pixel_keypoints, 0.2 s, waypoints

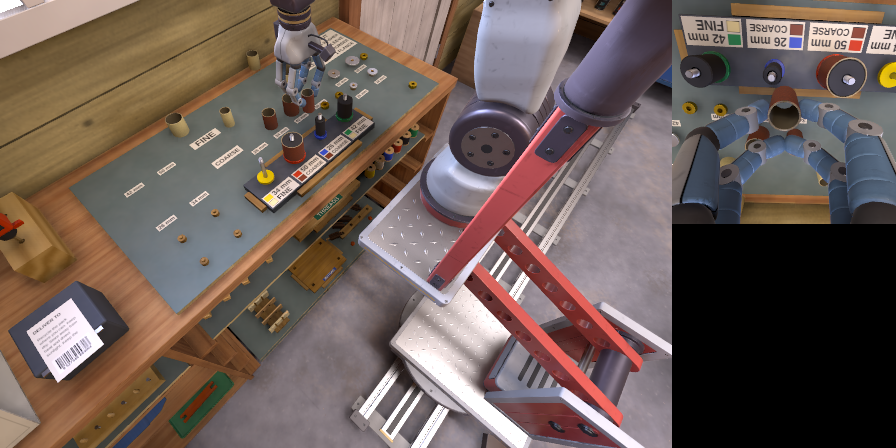R -77 -296 705, -1 49 87, -61 68 -40, 22, tips 19 -18 146, 18 20 146, -18 6 142, -18 -6 142. Base. Camera 1444, 1 -49 -87

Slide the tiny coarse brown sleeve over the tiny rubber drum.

R471223502479299496471308506t500514495i500480493m500493497r500507497 B500500500
